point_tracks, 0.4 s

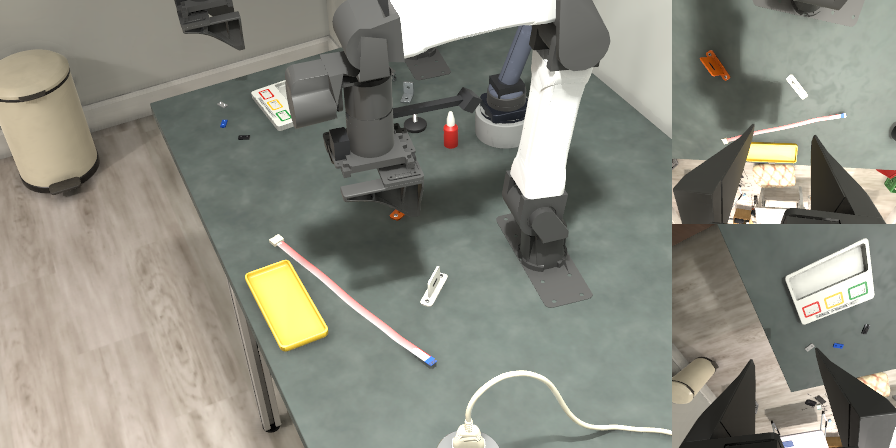R -178 -342 1671, 9 73 68, 25 64 -72, 75. L 92 -43 1213, 7 73 68, 21 66 -72, 71. Camera 950, -9 -74 -66
0: (224.0, -28.9, 1.589)
1: (231.0, 19.3, 1.705)
2: (240.4, 45.5, 1.636)
10: (404.1, 116.0, 1.131)
11: (415.8, 213.0, 1.180)
12: (397.0, 168.8, 1.246)

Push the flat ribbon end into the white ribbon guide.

10: (404.7, 128.0, 1.116)
11: (408.2, 222.9, 1.168)
12: (404.7, 185.8, 1.223)
